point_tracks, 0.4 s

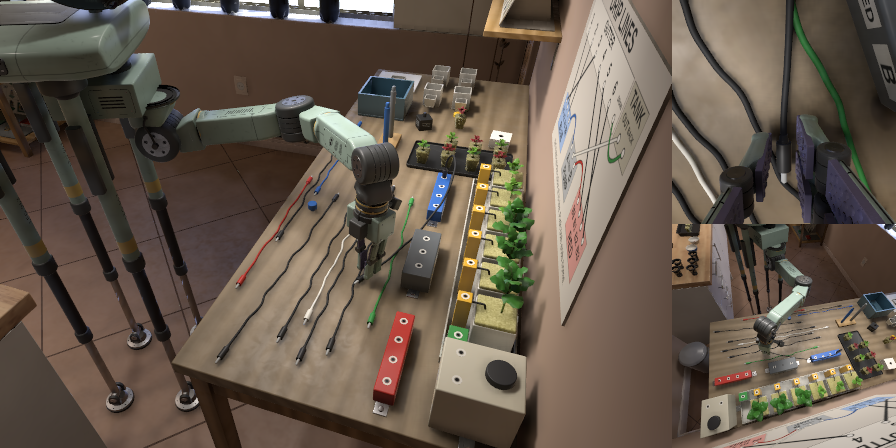R 66 87 987, -2 80 61, 71 43 -55, 17. Base. Camera 724, -1 -78 -63
0: (369.7, 218.5, 0.914)
1: (359.8, 259.7, 0.997)
2: (372.9, 268.1, 0.977)
base: (0.000, 0.000, 0.000)

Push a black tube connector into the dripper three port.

0: (369.4, 223.5, 0.923)
1: (362.4, 265.9, 1.001)
2: (369.5, 270.5, 0.990)
